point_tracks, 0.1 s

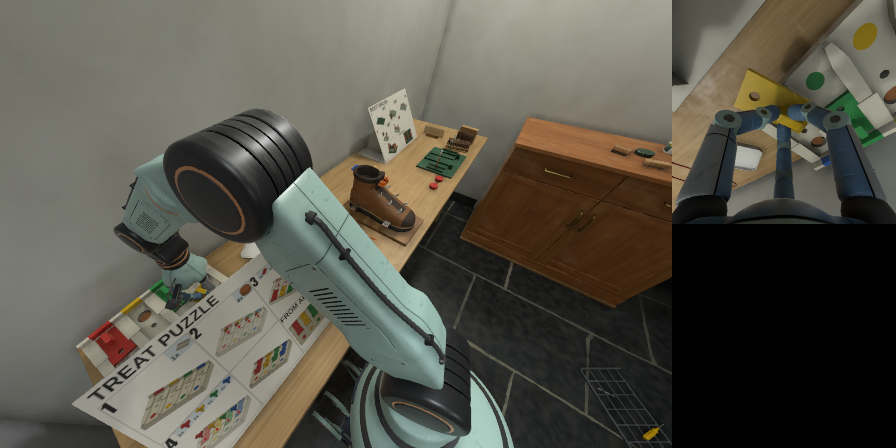R -360 184 611, -1 69 72, -96 -22 20, 12, tips 0 -14 144, 12 7 145, -12 7 145. Base. Camera 667, 0 -70 -72
0: (181.4, 266.2, 0.524)
1: (207.7, 292.2, 0.607)
2: (198.0, 288.9, 0.614)
3: (0.000, -0.014, 0.144)
4: (0.012, 0.007, 0.145)
5: (-0.012, 0.007, 0.145)
base: (0.000, 0.000, 0.000)

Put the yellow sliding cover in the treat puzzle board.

0: (160.8, 290.7, 0.486)
1: (189.4, 315.0, 0.569)
2: (183.8, 311.7, 0.575)
3: (0.000, -0.005, 0.140)
4: (-0.005, 0.001, 0.136)
5: (0.005, 0.001, 0.136)
